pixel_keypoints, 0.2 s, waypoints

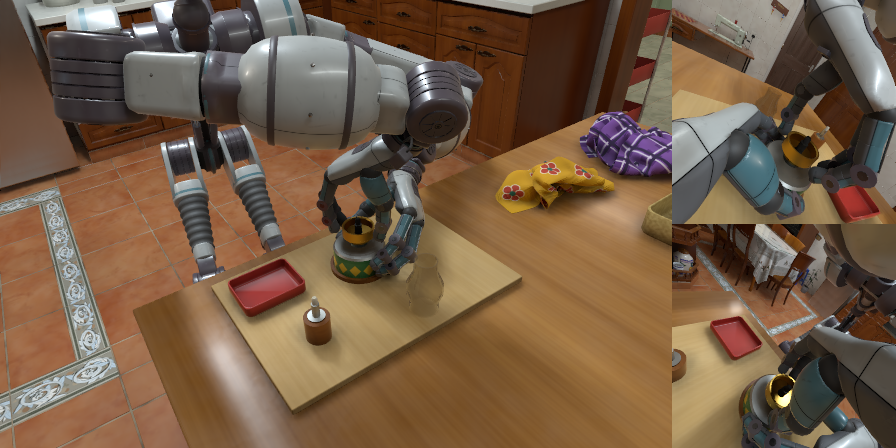R 37 2 818, 7 82 56, -85 -25 47, 59, tips 21 19 154, 34 98 155, 9 97 155. L 47 41 852, -70 70 -11, -55 -44 71, 84, tips 23 -7 153, 30 -111 155, 7 -111 154. Base. Camera 1388, -7 -82 -57

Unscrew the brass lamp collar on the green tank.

R517406498532517488510486510t500500500i500500500m500500500 L572463500511516495541552507t498483499i499511500m500508500 B500500500
